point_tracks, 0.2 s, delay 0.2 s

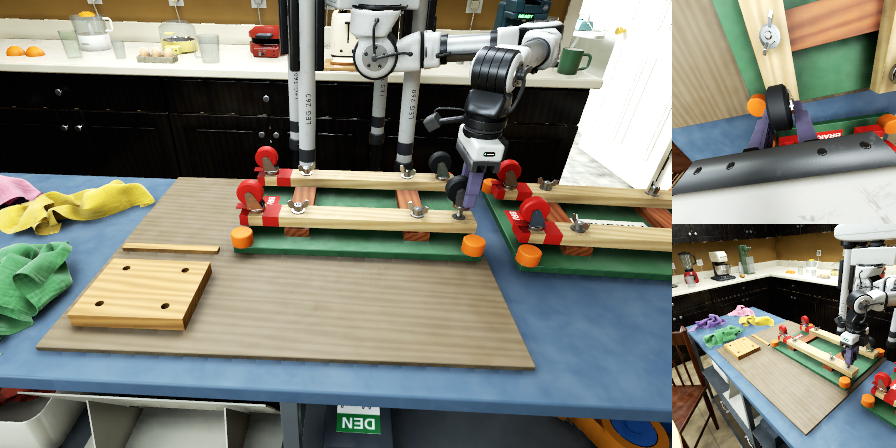R 245 -52 745, -3 85 53, 3 -53 85, 26. Base. Camera 1263, 2 -84 -54
0: (480.4, 133.2, 0.680)
1: (469.5, 201.4, 0.725)
2: (463.2, 189.6, 0.764)
base: (0.000, 0.000, 0.000)

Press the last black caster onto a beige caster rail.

0: (479.0, 139.2, 0.687)
1: (466.3, 202.9, 0.743)
2: (463.7, 197.7, 0.759)
